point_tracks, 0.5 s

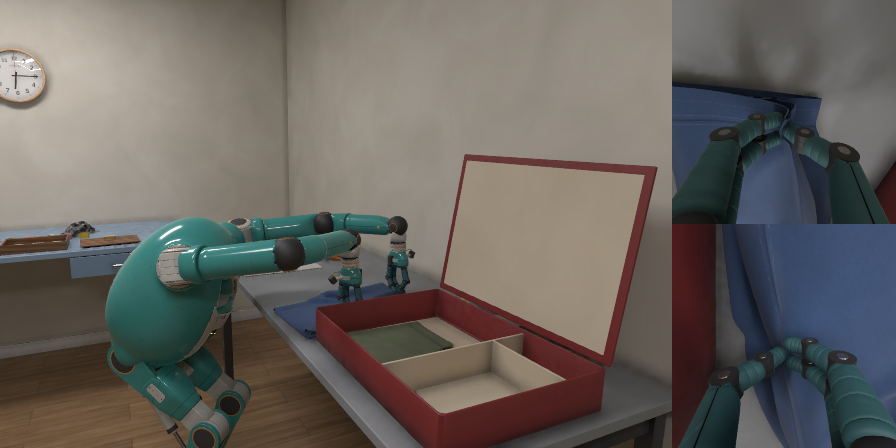R 49 282 1613, 3 99 15, -64 -10 76, 0, tips 0 -6 142, 12 7 145, -12 7 145. L 227 236 1803, 4 98 20, 58 14 -80, 0, tips 0 7 143, 12 -9 145, -12 -8 145. Base. Camera 608, 0 -98 -18
0: (349.3, 273.7, 1.595)
1: (352.2, 310.3, 1.605)
2: (348.2, 308.9, 1.621)
3: (0.000, -0.006, 0.142)
4: (0.012, 0.007, 0.145)
5: (-0.012, 0.007, 0.145)
10: (396.9, 256.2, 1.778)
11: (399.2, 288.7, 1.795)
12: (395.5, 287.4, 1.811)
13: (0.000, 0.007, 0.143)
14: (0.012, -0.009, 0.145)
15: (-0.012, -0.008, 0.145)
base: (0.000, 0.000, 0.000)

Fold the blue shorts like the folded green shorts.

0: (350.7, 270.5, 1.585)
1: (356.3, 307.8, 1.584)
2: (352.2, 307.1, 1.600)
3: (0.000, 0.013, 0.131)
4: (0.012, -0.009, 0.137)
5: (-0.012, -0.008, 0.137)
10: (400.3, 254.3, 1.753)
11: (404.4, 286.4, 1.777)
12: (400.7, 284.8, 1.794)
13: (0.000, -0.013, 0.132)
14: (0.012, 0.008, 0.137)
15: (-0.012, 0.009, 0.137)
